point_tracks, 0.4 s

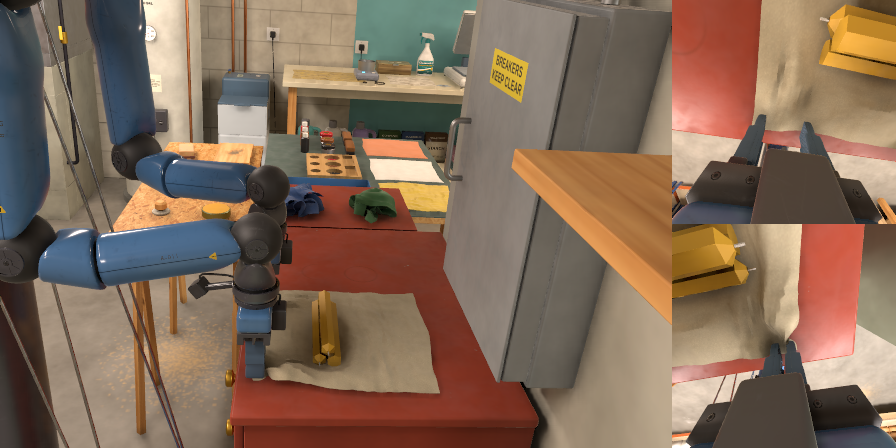R -127 225 958, -6 91 40, 5 40 -91, 9. L -132 138 1156, -6 91 40, 5 40 -91, 50. Base. Camera 1530, 6 -91 -40
0: (255.0, 299.9, 0.910)
1: (255.1, 359.9, 0.971)
2: (253.8, 371.4, 0.945)
10: (266.5, 238.5, 1.108)
11: (264.4, 305.2, 1.124)
12: (266.4, 286.4, 1.188)
base: (0.000, 0.000, 0.000)

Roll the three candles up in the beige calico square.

0: (255.1, 301.8, 0.911)
1: (254.7, 362.4, 0.971)
2: (253.6, 372.0, 0.948)
10: (266.5, 240.2, 1.109)
11: (264.5, 305.7, 1.129)
12: (266.3, 288.7, 1.186)
